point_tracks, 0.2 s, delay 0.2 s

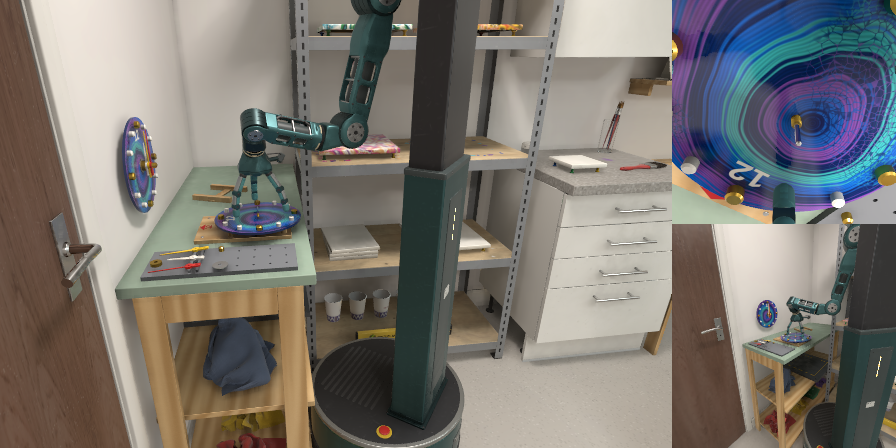R -221 -55 1212, 0 93 37, 27 35 -90, 142, tips 0 -84 153, 73 42 153, -61 35 157. Base. Camera 1330, 0 -93 -38
0: (253.5, 161.8, 1.168)
1: (253.7, 195.1, 1.284)
2: (260.0, 213.1, 1.139)
3: (0.000, -0.084, 0.153)
4: (0.073, 0.042, 0.153)
5: (-0.061, 0.035, 0.157)
base: (0.000, 0.000, 0.000)

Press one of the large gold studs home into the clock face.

0: (254.2, 161.7, 1.169)
1: (254.1, 194.5, 1.289)
2: (260.8, 213.4, 1.139)
5: (-0.073, 0.042, 0.153)
